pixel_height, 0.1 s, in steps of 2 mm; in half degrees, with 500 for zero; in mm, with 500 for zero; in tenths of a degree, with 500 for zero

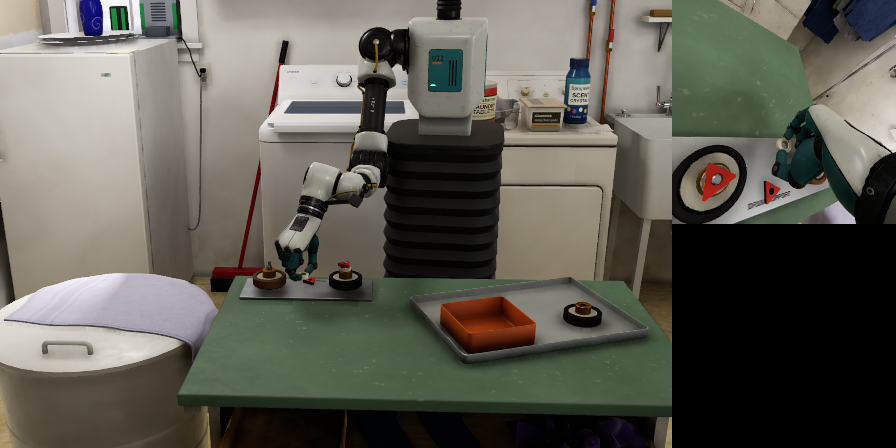R -79 632 1556, 1 100 1, -55 1 -83, 9, tips 18 30 106, 18 63 108, 6 45 63, -10 41 57, -22 42 51. Base. Camera 1494, 0 31 95, 100 1 0

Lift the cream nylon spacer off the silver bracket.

R307291416500500500491t500505497i501492497m500500500r500502499l500500500 B500500500
